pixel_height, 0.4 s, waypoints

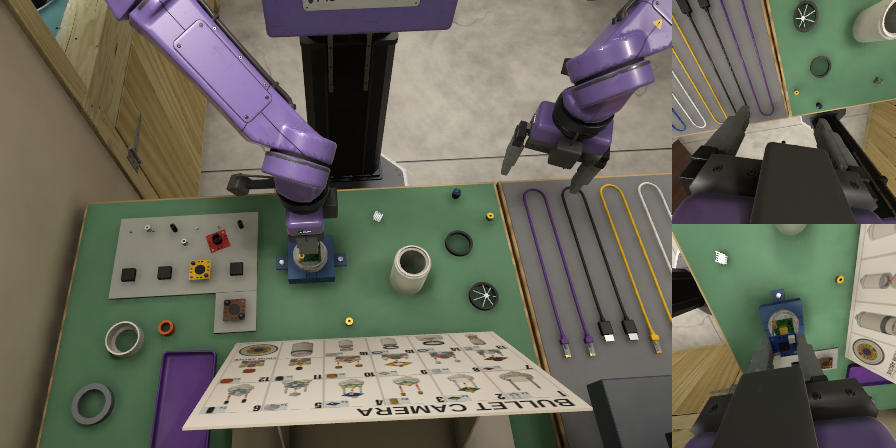R -45 685 339, 0 100 0, 7 0 -100, 36. L 314 623 413, 0 100 0, -94 0 33, 94. Base. Camera 796, 0 89 46, 100 0 0

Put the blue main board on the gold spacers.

R307237103500499500497 L541172174 B500500500
